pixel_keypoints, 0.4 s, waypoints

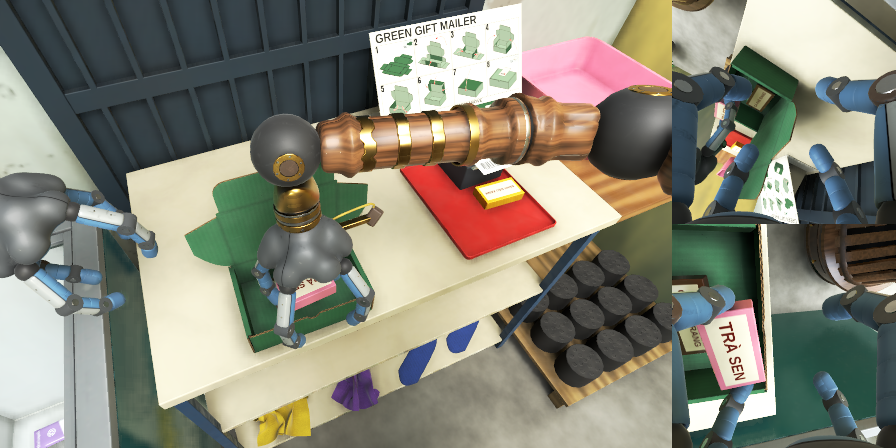R -32 130 640, 9 76 64, -38 62 -68, 117, tips 0 -74 179, 62 0 178, 0 62 178, -70 4 179. L -315 56 574, 45 44 77, -88 39 29, 90, tips 0 55 179, 55 0 179, 0 -55 179, -55 0 179. Base. Camera 1530, 0 -62 -78

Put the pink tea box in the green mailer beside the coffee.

R471560558497592544460681559t500504500i500500500m500500500r506495500 L195501500256576500310535500t500500500i500500500m499500500r500500500 B500500500
